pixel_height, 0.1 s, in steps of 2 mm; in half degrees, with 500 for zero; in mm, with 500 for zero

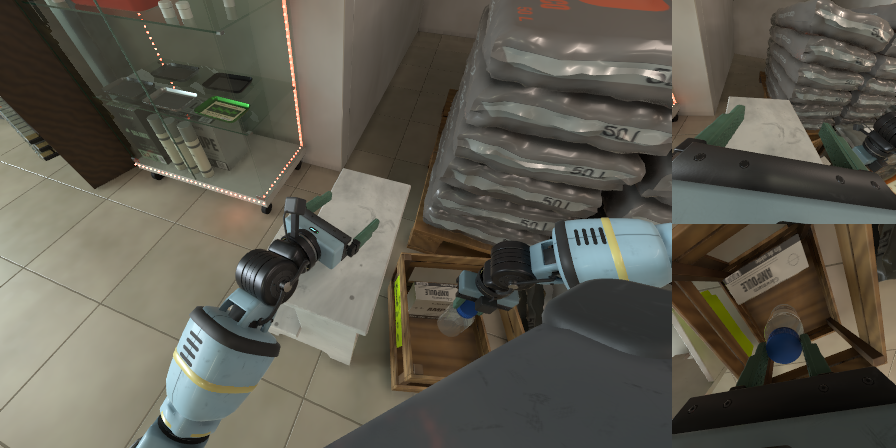R 328 654 239, 0 100 -1, 95 0 -30, 45. L 26 407 339, 61 19 77, 78 0 -63, 104. Camera 999, 0 80 60, 100 0 0

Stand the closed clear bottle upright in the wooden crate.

R460313146500500500490 L348210296
